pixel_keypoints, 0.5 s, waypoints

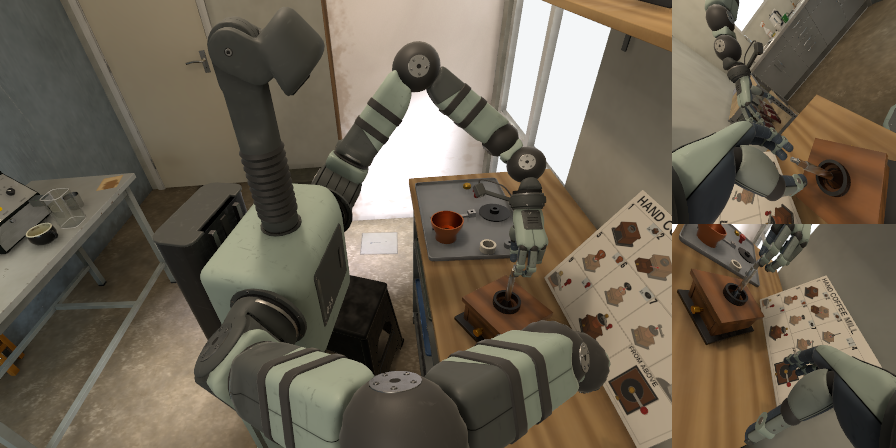R 370 250 603, 13 79 60, 76 -47 45, 81, tips 13 -10 103, 18 89 104, 3 90 105, -11 90 102. L 369 83 765, 7 82 57, 7 -57 82, 30, tips 12 -17 104, 20 -61 106, 5 -60 105, -8 -34 55. Base. Camera 780, -12 -79 -61

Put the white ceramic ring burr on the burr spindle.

R748662501712761501742700501 L692484499675545502684572495t500502501i499496501m500503498r500500500 B499500500
